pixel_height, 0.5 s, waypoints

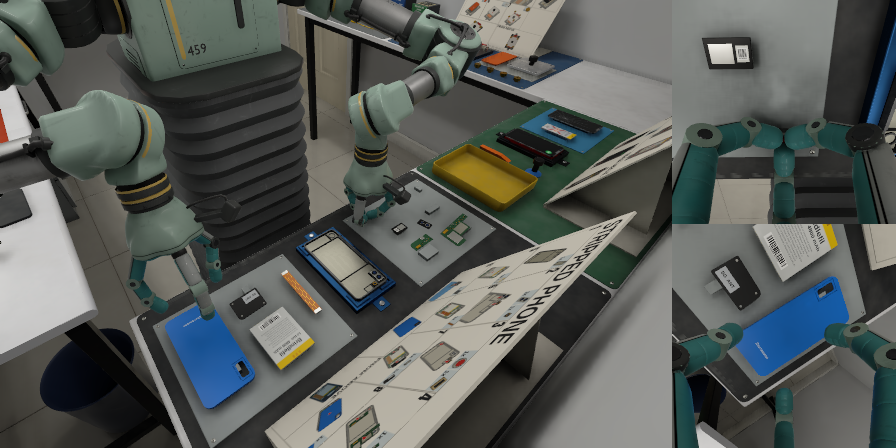R -201 427 290, 18 95 -27, -33 -20 -92, 79, tips 0 -48 146, 41 24 146, -41 24 146. L 65 508 542, 0 100 0, -37 0 -93, 4, tips 0 10 133, 9 -5 133, -9 -5 133. Base. Camera 517, 1 70 72, 100 -1 0

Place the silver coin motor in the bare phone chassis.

R193294090500500500501t500501500i500500500m500500500 L362212027498500499496t500498499i497502498m503502498 B500500500
